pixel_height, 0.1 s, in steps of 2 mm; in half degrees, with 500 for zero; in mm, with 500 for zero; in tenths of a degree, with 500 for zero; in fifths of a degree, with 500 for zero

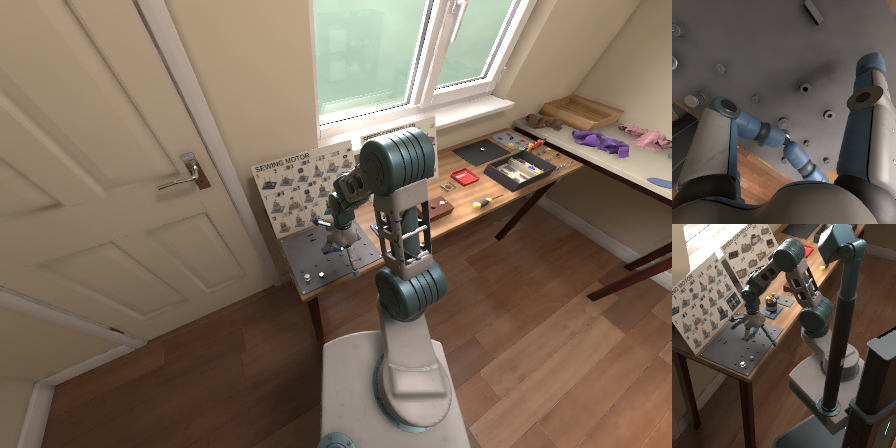R 21 721 471, -1 100 0, 89 0 46, 6, tips 0 -12 128, 115 0 146, 0 12 128, -112 0 147. Base. Head -1 50. Camera 1497, 0 77 64, 100 0 0

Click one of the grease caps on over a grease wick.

R340249389500500500495t500504496i495500504m500493493r507500504 B500500500
